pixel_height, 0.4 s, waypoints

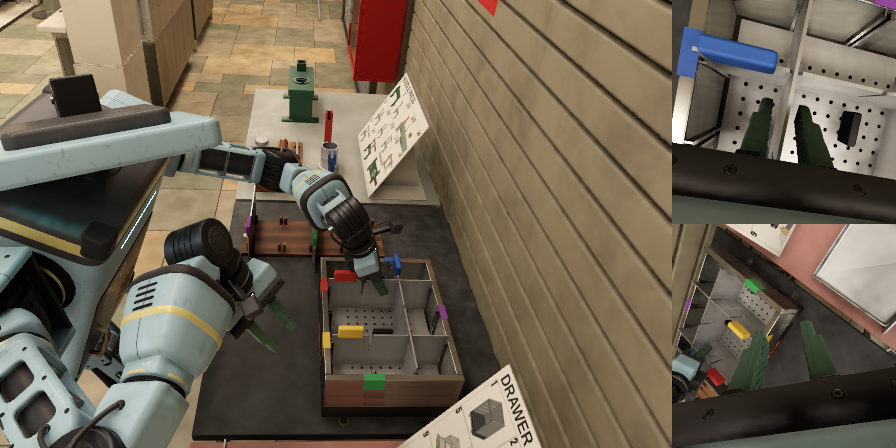R -45 647 546, 54 84 2, -58 38 -72, 33. L 161 813 842, 45 89 2, 4 0 -100, 23. Base. Camera 938, 4 61 79, 100 -7 0

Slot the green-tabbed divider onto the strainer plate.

R279333292 L383263187500502500509 B500500500
